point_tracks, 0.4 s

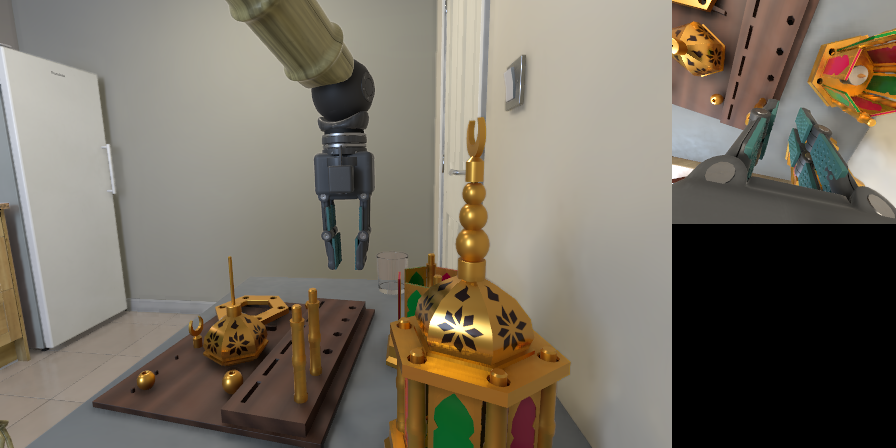R 18 44 526, 4 99 16, 98 -1 -18, 26. Base. Camera 334, -3 -99 -16
0: (344.3, 171.2, 0.507)
1: (331.8, 252.4, 0.530)
2: (362.2, 252.6, 0.522)
base: (0.000, 0.000, 0.000)

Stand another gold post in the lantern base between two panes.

0: (311.7, 184.5, 0.504)
1: (299.8, 265.4, 0.527)
2: (329.9, 266.1, 0.519)
